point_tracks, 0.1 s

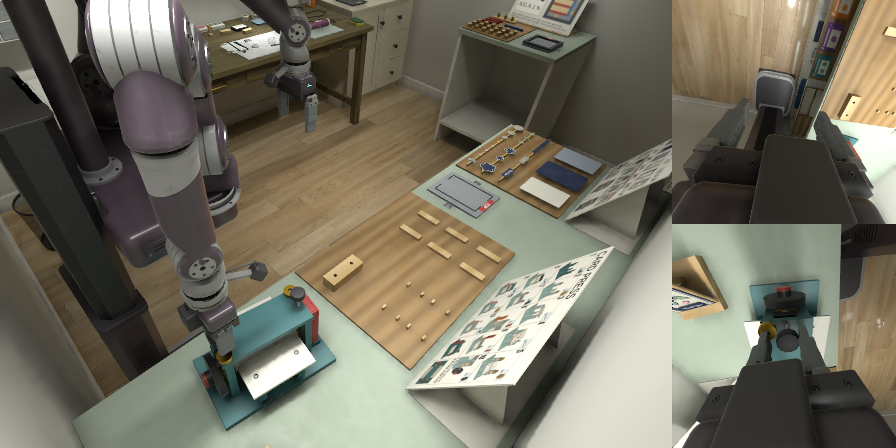R -208 200 723, -5 72 69, -66 -54 52, 40. L -101 -271 1050, -5 72 69, 70 52 -49, 94. Base. Camera 1679, 5 -72 -69
0: (206.2, 295.1, 0.640)
1: (226.7, 347.6, 0.707)
2: (209.5, 324.5, 0.739)
10: (294.9, 72.4, 0.967)
11: (310.6, 126.7, 1.022)
12: (281.7, 109.5, 1.078)
base: (0.000, 0.000, 0.000)

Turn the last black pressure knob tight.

0: (205.6, 296.2, 0.639)
1: (231.5, 343.1, 0.714)
2: (203.5, 330.4, 0.729)
10: (294.8, 72.4, 0.966)
11: (310.5, 126.8, 1.021)
12: (281.6, 109.6, 1.077)
